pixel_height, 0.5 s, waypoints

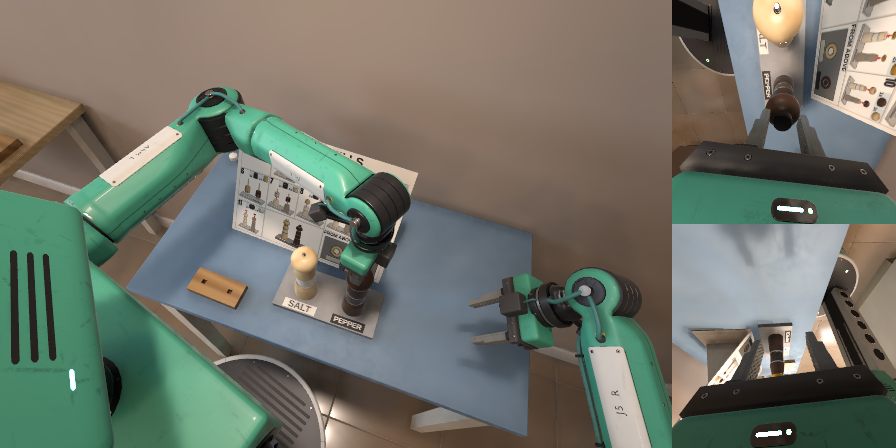R 292 624 193, -50 86 7, -15 0 -99, 60. L 75 595 281, 0 100 -1, 52 1 85, 38. Base. Camera 806, 4 84 54, 100 -4 0

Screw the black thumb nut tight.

R477320182500500500500 L361268211500448501500 B500500500
